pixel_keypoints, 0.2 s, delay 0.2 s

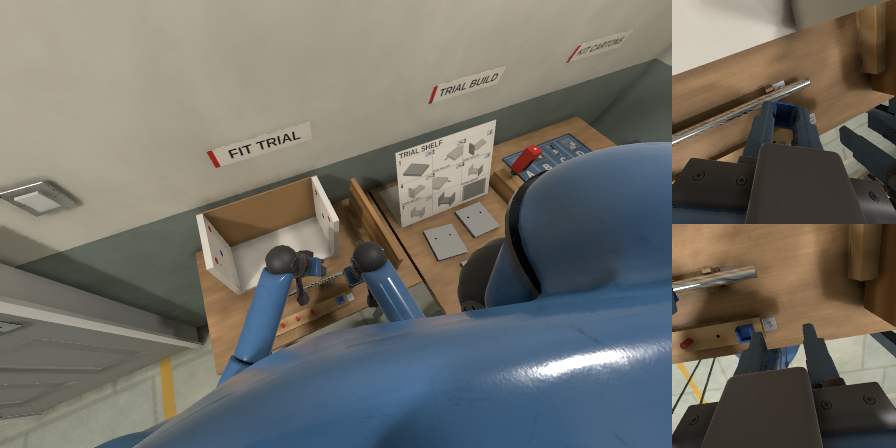R 69 175 806, -4 43 90, 92 -35 20, 40. L -55 148 812, 32 27 91, 95 -7 -32, 24. Base. Camera 891, 0 -50 -87

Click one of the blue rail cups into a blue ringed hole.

R519569516508595507524584508 L457545519482546516476544510 B500500500
